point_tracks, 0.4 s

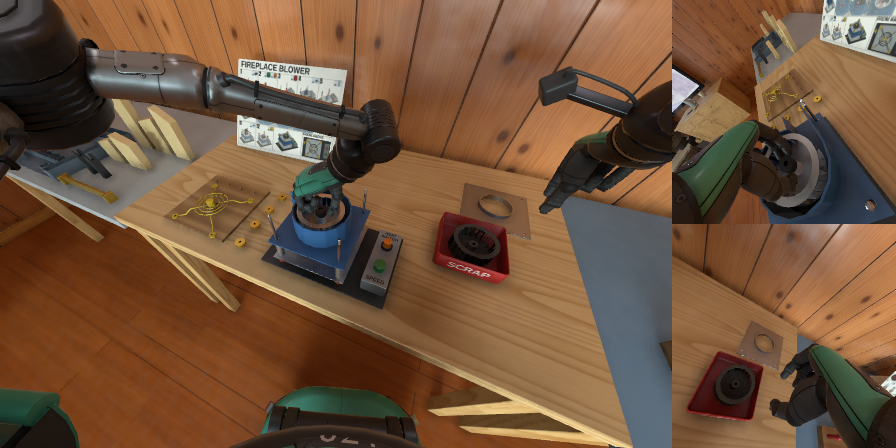R 352 -44 369, 1 66 75, 62 -59 51, 20, tips 15 23 125, 15 71 126, 6 43 74, -10 40 66, -21 39 60. L -33 -33 480, 2 65 76, 94 26 -24, 27, tips 15 -25 124, 24 -67 126, 7 -67 125, -10 -40 66, -22 -39 59. Base. Head 4 41. Camera 481, -1 -66 -75
0: (617.2, 124.4, 0.278)
1: (547.2, 203.0, 0.359)
2: (550.5, 190.2, 0.379)
3: (0.015, 0.023, 0.125)
4: (0.015, 0.071, 0.126)
5: (0.006, 0.043, 0.074)
6: (-0.010, 0.040, 0.066)
7: (-0.021, 0.039, 0.060)
10: (315.0, 159.0, 0.389)
11: (329.9, 210.1, 0.474)
12: (309.9, 204.9, 0.486)
13: (0.015, -0.025, 0.124)
14: (0.024, -0.067, 0.126)
15: (0.007, -0.067, 0.125)
16: (-0.010, -0.040, 0.066)
17: (-0.022, -0.039, 0.059)
base: (0.000, 0.000, 0.000)
head: (0.070, 0.717)

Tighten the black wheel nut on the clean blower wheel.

0: (617.4, 124.3, 0.278)
1: (547.2, 203.0, 0.358)
2: (550.5, 190.2, 0.379)
3: (0.015, 0.022, 0.125)
5: (0.006, 0.044, 0.075)
6: (-0.010, 0.041, 0.066)
10: (315.0, 158.6, 0.388)
11: (327.4, 209.4, 0.475)
12: (312.5, 205.1, 0.484)
13: (0.015, -0.030, 0.124)
14: (0.024, -0.058, 0.125)
15: (0.007, -0.060, 0.125)
17: (-0.021, -0.039, 0.060)
